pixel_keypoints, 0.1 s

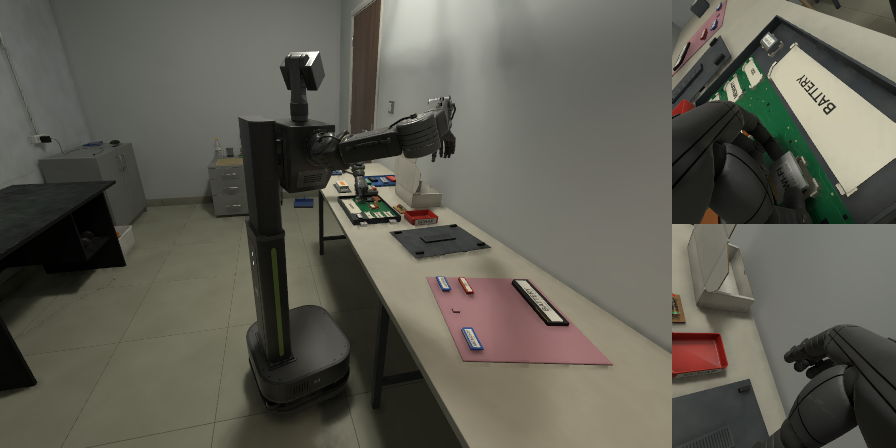R 377 -246 1126, -1 91 41, 59 -32 74, 81, tips 13 -10 103, 18 89 104, 3 90 105, -11 90 102, -24 88 86. L 120 -137 1637, -1 91 41, -20 -40 89, 15, tips 14 -20 91, 14 -58 91, 5 -37 57, -8 -35 51, -18 -34 46. Base. Camera 572, 1 -91 -41

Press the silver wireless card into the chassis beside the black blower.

R606349500t500500500i500500500m500500500r500500500l500500500 L522430502521461498522463506t500498499i500503499m500500500r500500500l500500500 B500500500
